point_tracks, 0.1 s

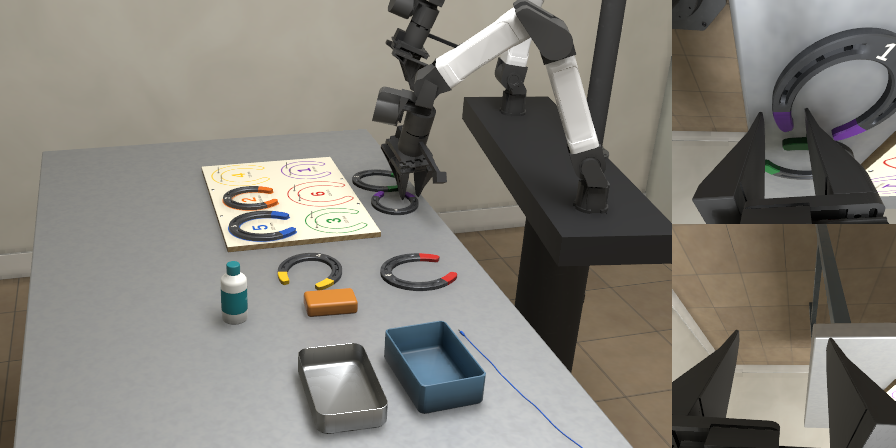R 197 -369 2291, -40 84 37, 10 44 -89, 75. L 159 -66 1877, -16 69 70, -91 17 -37, 35. Camera 778, 2 -90 -44
0: (431.1, 38.8, 2.247)
1: (407.6, 75.7, 2.334)
2: (414.0, 86.6, 2.249)
10: (422.5, 149.8, 1.792)
11: (398.2, 194.1, 1.867)
12: (420.9, 190.0, 1.887)

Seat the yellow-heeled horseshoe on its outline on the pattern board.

0: (431.1, 38.9, 2.247)
1: (407.6, 75.8, 2.334)
2: (414.0, 86.6, 2.249)
10: (422.4, 148.8, 1.790)
11: (398.2, 193.3, 1.865)
12: (420.9, 189.2, 1.885)
